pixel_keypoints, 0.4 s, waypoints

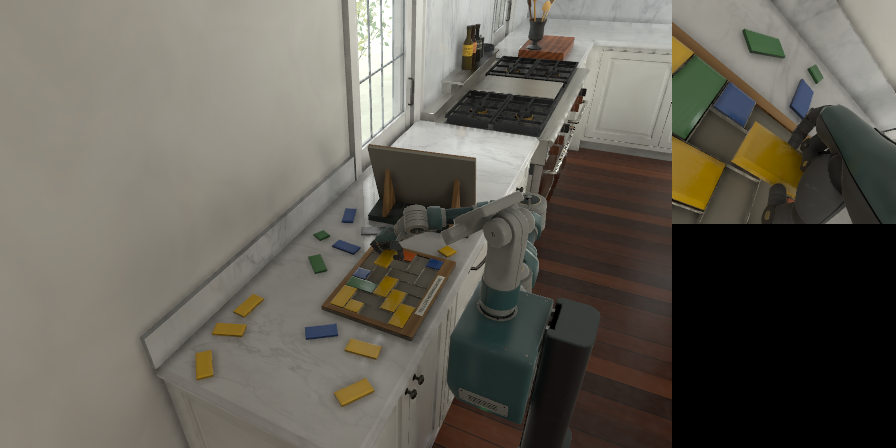R 175 109 1700, 16 73 67, -82 -28 50, 25, tips 17 20 107, 16 75 107, 6 45 62, -10 43 56, -22 42 51. Base. Camera 1110, -6 -83 -55

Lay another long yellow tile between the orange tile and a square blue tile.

R574508504580546509572542503t500514496i502487495m500500501r500500500l500500500 B500500500
